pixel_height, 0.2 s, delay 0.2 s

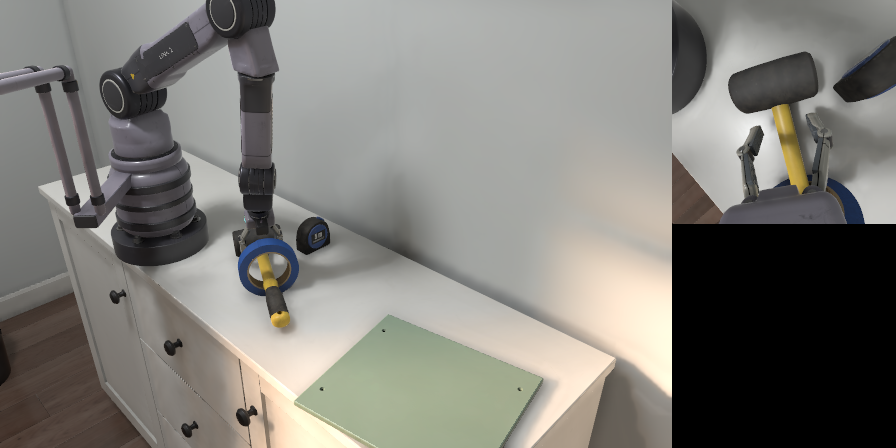R -168 595 1028, -9 91 39, 97 -1 25, 56. Camera 644, -1 47 88, 100 3 0

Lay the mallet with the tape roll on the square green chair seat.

R260216133520514490503
